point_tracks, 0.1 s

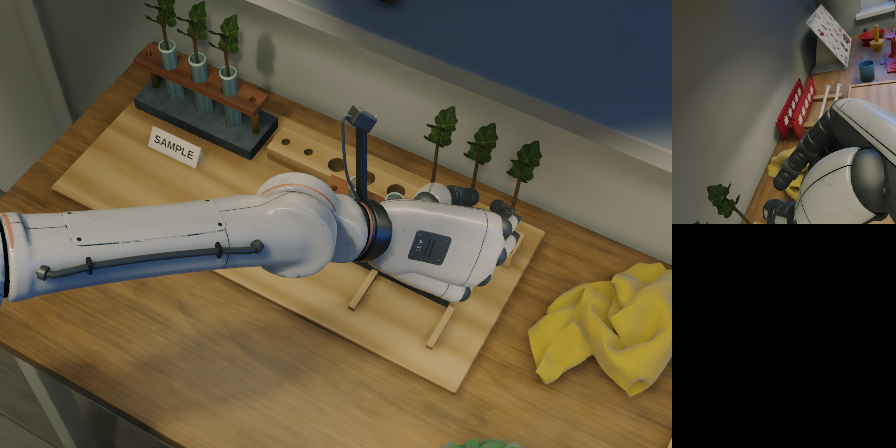R 173 -23 1169, 35 -23 91, 88 40 -24, 3, tips 21 49 177, 22 84 179, 9 62 105, -14 57 93, -30 56 84. Camera 1194, 0 -58 -81
0: (457.4, 227.1, 1.060)
1: (472.9, 199.8, 1.172)
2: (490.6, 207.3, 1.166)
3: (0.021, 0.049, 0.177)
4: (0.022, 0.084, 0.179)
5: (0.009, 0.062, 0.105)
6: (-0.014, 0.057, 0.093)
7: (-0.030, 0.056, 0.084)

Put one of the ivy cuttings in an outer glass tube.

0: (469.1, 232.3, 1.060)
1: (479.8, 202.3, 1.172)
2: (497.9, 209.1, 1.167)
3: (0.022, 0.049, 0.177)
4: (0.023, 0.084, 0.178)
7: (-0.029, 0.056, 0.084)
